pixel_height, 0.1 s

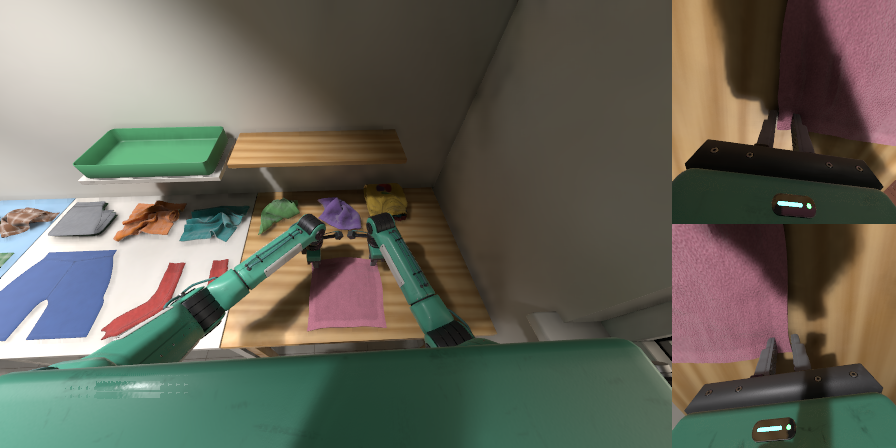R 143 777 434, 0 100 -5, -5 5 100, 22. L -78 777 425, 0 100 -4, 5 -4 -100, 22. Base. Head -3 52. Camera 791, 0 78 62, 100 0 0

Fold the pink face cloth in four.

R371260012500500500495 L315262012499500500495 B500500500
